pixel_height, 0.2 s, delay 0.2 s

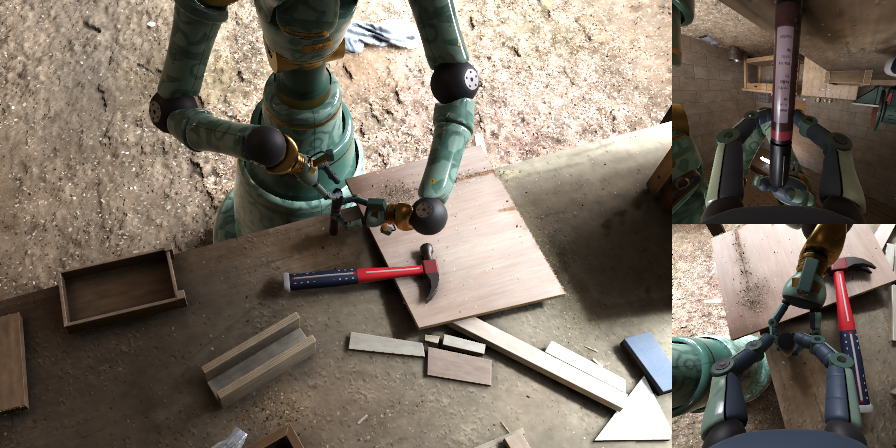R 57 1120 769, 70 71 5, 8 0 -100, 16, tips 0 -14 96, 0 13 96. L 62 1192 766, -91 34 25, -27 0 -96, 11, tips 0 10 96, 0 -12 96. Camera 1272, 4 85 53, 100 -5 0

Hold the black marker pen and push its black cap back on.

R335188146500500500488t500506501i500494500 L336210079500500500489t500481489i500527482
